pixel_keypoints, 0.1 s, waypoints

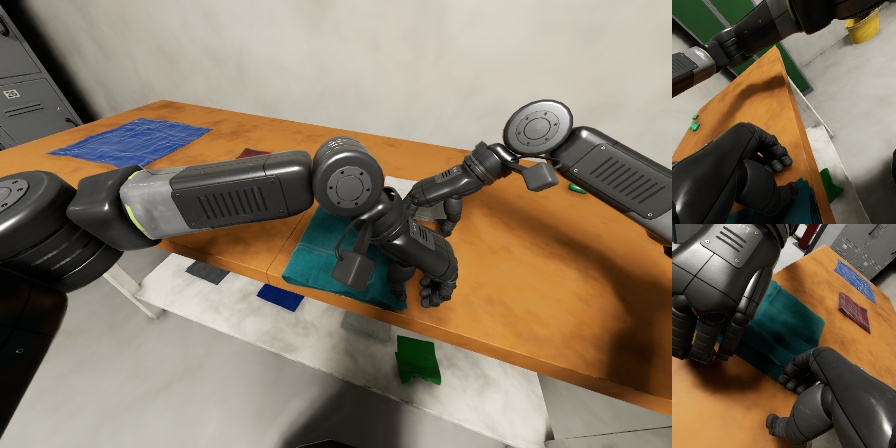R 170 20 445, 1 80 61, -97 -13 19, 40, tips 15 19 125, 21 74 125, 4 74 126, -12 74 121, -27 77 109. L 118 109 349, 4 73 68, -99 -8 14, 20, tips 14 -30 124, 21 -64 125, 4 -65 125, -13 -65 121, -27 -67 109. Head -10 30. Camera 1212, 4 -73 -69

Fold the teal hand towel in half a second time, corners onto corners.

R601430507603518503568511506t500500500i500500500m500502500r500500500l500500500 L595530499560607500590611499t503503501i500500500m500500500r500500500l500501500 E499500
